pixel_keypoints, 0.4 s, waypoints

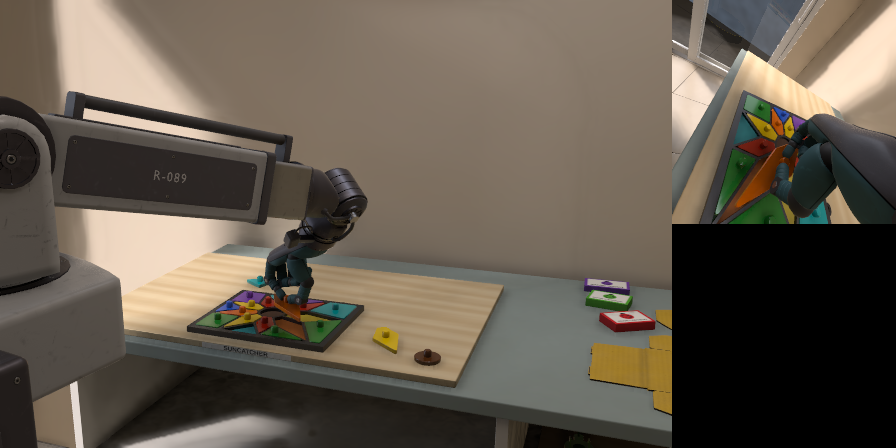R -80 135 1250, 1 97 26, -70 -18 70, 0, tips 17 36 104, 19 58 104, 7 33 76, -8 29 69, -17 30 61. Base. Camera 489, 0 -97 -24

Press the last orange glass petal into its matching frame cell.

R453529497459633497450629496t500501499i500496499m500500500r500500498l501500501 B500500500
